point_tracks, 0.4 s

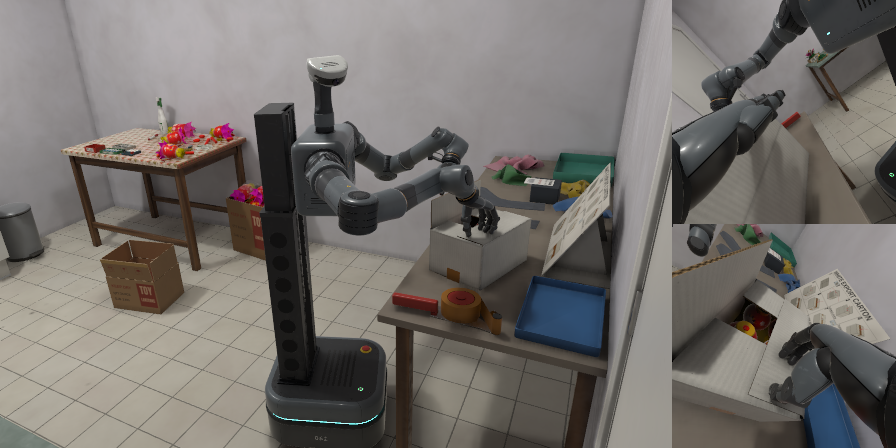R 422 19 1514, 6 91 40, 83 -27 49, 43, tips 18 21 123, 27 81 125, 6 80 124, -16 81 121. L 345 -85 1710, -12 99 7, 43 -1 90, 28, tips 58 -103 74, 33 -143 96, 6 -153 102, -22 -144 97. Base. Camera 820, -5 -91 -40
0: (476.5, 192.1, 1.465)
1: (466.9, 232.0, 1.499)
2: (481.3, 226.4, 1.529)
3: (0.018, 0.021, 0.123)
4: (0.027, 0.081, 0.125)
5: (0.006, 0.080, 0.124)
6: (-0.016, 0.081, 0.121)
10: (440.5, 163.2, 1.701)
11: (437.4, 198.4, 1.732)
12: (433.9, 197.9, 1.688)
13: (0.058, -0.103, 0.074)
14: (0.033, -0.143, 0.096)
15: (0.006, -0.153, 0.102)
16: (-0.022, -0.144, 0.097)
base: (0.000, 0.000, 0.000)

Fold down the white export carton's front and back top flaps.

0: (477.0, 195.7, 1.466)
1: (466.2, 235.8, 1.498)
2: (482.0, 229.8, 1.531)
3: (0.017, 0.015, 0.123)
5: (0.006, 0.079, 0.125)
6: (-0.016, 0.080, 0.121)
10: (449.1, 173.8, 1.677)
11: (447.1, 209.5, 1.705)
12: (447.0, 209.5, 1.658)
base: (0.000, 0.000, -0.001)
